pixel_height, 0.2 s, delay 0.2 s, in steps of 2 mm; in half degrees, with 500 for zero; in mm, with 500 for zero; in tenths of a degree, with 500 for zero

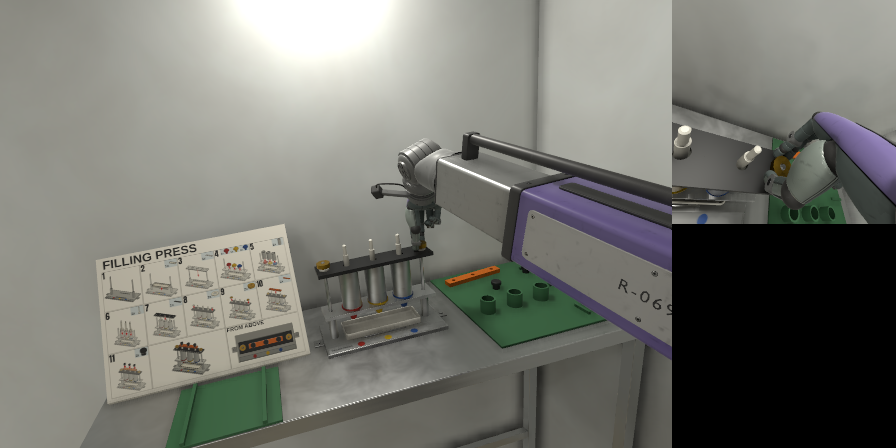R 145 310 786, -1 100 1, 19 -1 98, 24, tips 22 27 121, 24 62 123, 7 70 123, -7 29 65, -17 31 57. Base. Camera 1366, -4 29 96, 99 14 0

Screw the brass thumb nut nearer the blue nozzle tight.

R418241528499500500522t493491501i499514500m500507500r499502512l500501510 B500500500
